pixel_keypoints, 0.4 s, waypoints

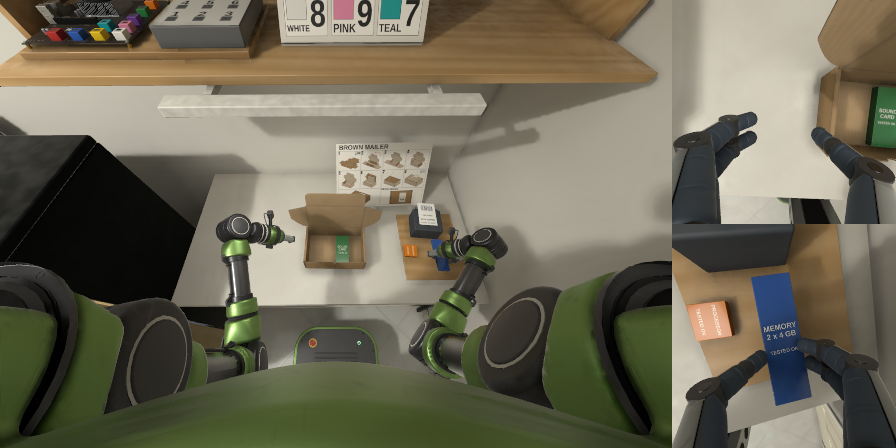R 418 132 887, 15 34 93, 98 5 -17, 35, tips 0 -26 145, 12 23 145, -12 29 147. L -214 62 845, 0 21 98, 100 2 -1, 59, tips 0 39 145, 12 -37 146, -12 -37 146. Base. Head 0 60. Camera 924, 0 -50 -87

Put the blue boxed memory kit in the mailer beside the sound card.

R588535460580541467590542465t500511497i500495499m500486497 L434516500453523500432523500t500500500i500500500m500500500 B500500500
